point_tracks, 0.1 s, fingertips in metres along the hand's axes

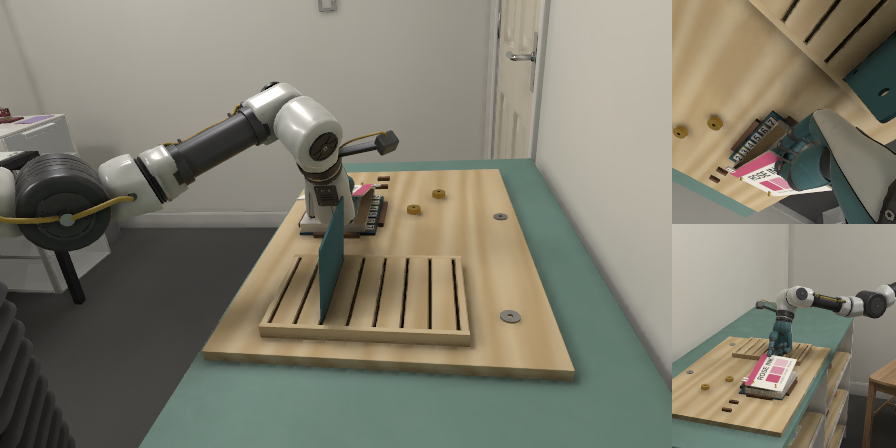R 24 -48 839, 20 -15 97, 5 99 14, 0, tips 13 40 123, 22 52 124, 5 52 125, -10 43 56, -22 41 51. Base. Camera 404, -9 -90 -43
0: (334.8, 202.9, 0.723)
1: (348.1, 189.9, 0.838)
2: (348.7, 201.3, 0.841)
3 thumb: (0.013, 0.040, 0.123)
4 index: (0.022, 0.052, 0.124)
5 middle: (0.005, 0.052, 0.125)
6 ring: (-0.010, 0.043, 0.056)
7 little: (-0.022, 0.041, 0.051)
base: (0.000, 0.000, 0.000)

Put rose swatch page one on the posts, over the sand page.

0: (334.7, 202.5, 0.723)
1: (348.1, 189.8, 0.838)
2: (348.7, 201.1, 0.840)
3 thumb: (0.013, 0.038, 0.123)
5 middle: (0.005, 0.053, 0.125)
7 little: (-0.021, 0.041, 0.051)
